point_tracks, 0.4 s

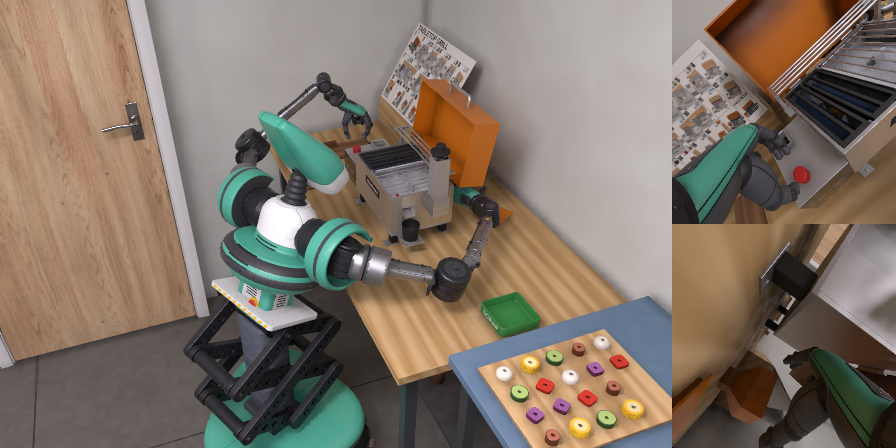R 436 -125 2151, 32 -48 82, -95 -16 28, 96, tips 15 -12 123, 24 106 124, 6 106 125, -10 40 66, -21 39 60. L 72 -313 2248, 3 83 56, -99 11 -10, 41, tips 15 -19 124, 24 -74 126, 7 -75 125, -10 -40 66, -22 -39 60. Base. Camera 1265, -4 -81 -58
0: (459.5, 202.1, 2.053)
1: (482.7, 188.2, 2.135)
2: (448.0, 183.4, 2.167)
3: (0.015, -0.012, 0.123)
4: (0.024, 0.106, 0.124)
5: (0.006, 0.106, 0.125)
6: (-0.010, 0.040, 0.066)
7: (-0.021, 0.039, 0.060)
10: (355.1, 101.7, 2.181)
11: (347.1, 134.6, 2.245)
12: (364.2, 132.9, 2.251)
13: (0.015, -0.019, 0.124)
14: (0.024, -0.074, 0.126)
15: (0.007, -0.075, 0.125)
16: (-0.010, -0.040, 0.066)
17: (-0.022, -0.039, 0.060)
base: (0.000, 0.000, 0.000)

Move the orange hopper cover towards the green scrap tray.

0: (455.9, 197.0, 2.082)
1: (478.4, 183.3, 2.165)
2: (444.1, 179.0, 2.196)
6: (-0.010, 0.041, 0.066)
7: (-0.022, 0.039, 0.060)
10: (355.0, 101.6, 2.181)
11: (347.1, 134.5, 2.245)
12: (364.1, 132.8, 2.251)
14: (0.024, -0.075, 0.126)
16: (-0.010, -0.040, 0.065)
17: (-0.021, -0.039, 0.059)
